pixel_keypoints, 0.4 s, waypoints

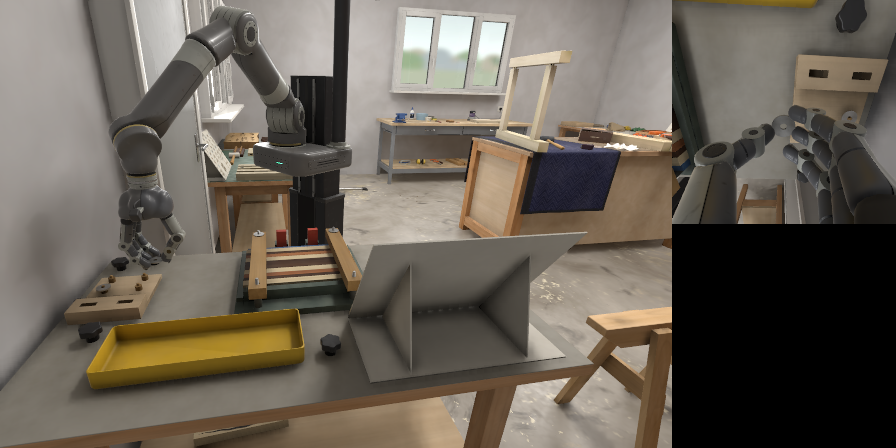R -445 75 856, -4 93 38, -98 3 -19, 22, tips 0 -25 176, 30 14 178, 0 21 178, -30 10 177. Base. Camera 1353, 3 -93 -37

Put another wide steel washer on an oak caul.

R377472487387541487376542490t500503499i500499499m500498500r500501500 B500500500
